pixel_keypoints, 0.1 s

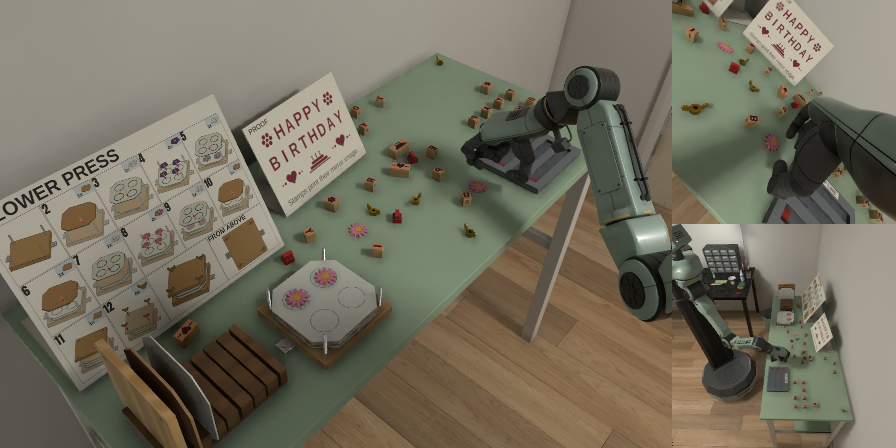R 317 -101 1239, 2 68 73, -87 -35 35, 26, tips 22 25 129, 22 88 131, 8 52 89, -13 49 80. Base. Camera 823, -1 -72 -69

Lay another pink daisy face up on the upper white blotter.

R665353502666431501641418503t501500500i500500500m500500499r500500500 B500500500
